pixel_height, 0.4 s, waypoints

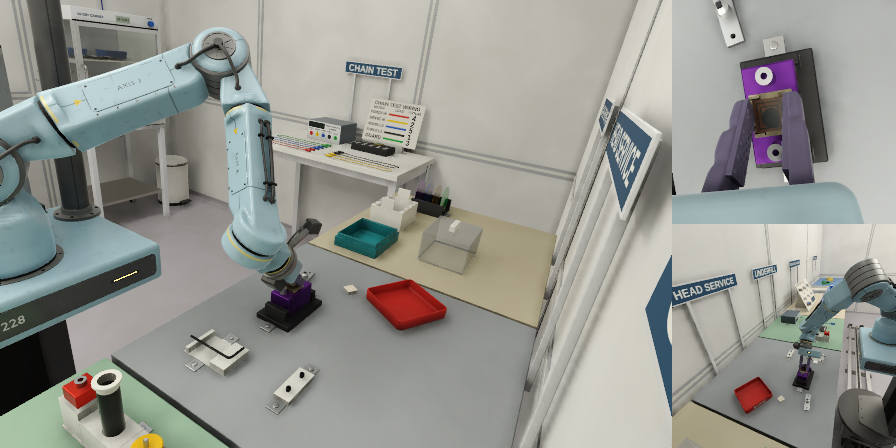R -33 419 682, 35 73 59, 86 1 -51, 23. Camera 498, 4 39 92, 99 -10 0

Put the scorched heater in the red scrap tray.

R297276086500500500477
